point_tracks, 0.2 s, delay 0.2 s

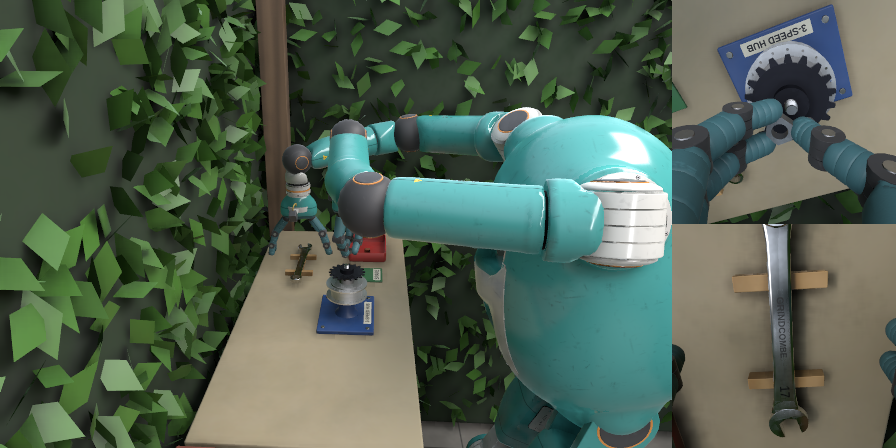R -92 63 1400, 1 93 37, -100 -2 7, 126, tips 0 -74 146, 12 71 147, -12 71 147. L 25 50 1149, 0 92 38, -44 35 -83, 6, tips 0 13 145, 12 -9 147, -12 -12 146. Base. Camera 652, -1 -92 -39
0: (297.6, 203.4, 1.355)
1: (327.6, 248.2, 1.395)
2: (270.8, 246.9, 1.405)
3: (0.000, -0.074, 0.146)
4: (0.012, 0.071, 0.147)
5: (-0.012, 0.071, 0.147)
10: (347.1, 192.9, 1.103)
11: (344.1, 249.3, 1.138)
12: (349.5, 244.5, 1.160)
13: (0.000, 0.013, 0.145)
14: (0.012, -0.009, 0.147)
15: (-0.012, -0.012, 0.146)
base: (0.000, 0.000, 0.000)

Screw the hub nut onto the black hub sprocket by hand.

0: (297.6, 203.2, 1.355)
1: (325.4, 248.0, 1.395)
2: (273.0, 246.7, 1.404)
3: (0.000, -0.065, 0.145)
4: (0.012, 0.064, 0.146)
5: (-0.012, 0.063, 0.146)
10: (346.7, 196.3, 1.102)
11: (344.4, 252.0, 1.140)
12: (348.5, 248.3, 1.156)
13: (0.000, 0.005, 0.142)
14: (0.012, -0.004, 0.145)
15: (-0.012, -0.005, 0.143)
